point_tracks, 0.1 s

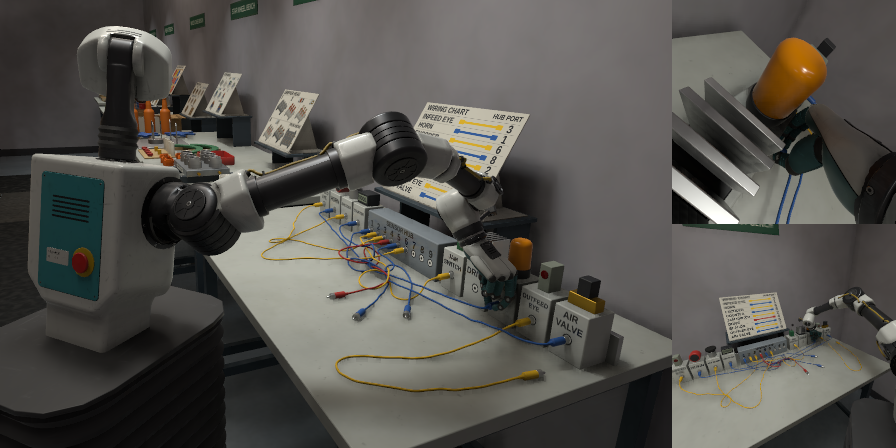R 339 168 1097, 2 94 33, 63 24 -73, 9, tips 15 31 124, 24 57 125, 7 54 124, -10 43 56, -22 42 51. Base. Camera 522, 3 -96 -29
0: (498.9, 249.6, 1.057)
1: (488.5, 299.3, 1.108)
2: (500.2, 304.2, 1.086)
3: (0.015, 0.031, 0.124)
4: (0.024, 0.057, 0.125)
5: (0.007, 0.054, 0.124)
6: (-0.010, 0.043, 0.056)
7: (-0.022, 0.042, 0.051)
base: (0.000, 0.000, 0.000)

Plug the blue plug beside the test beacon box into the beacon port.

0: (498.5, 249.6, 1.058)
1: (489.8, 300.0, 1.106)
2: (497.9, 303.3, 1.091)
3: (0.016, 0.045, 0.120)
4: (0.022, 0.051, 0.123)
5: (0.006, 0.049, 0.122)
6: (-0.011, 0.044, 0.055)
7: (-0.021, 0.041, 0.051)
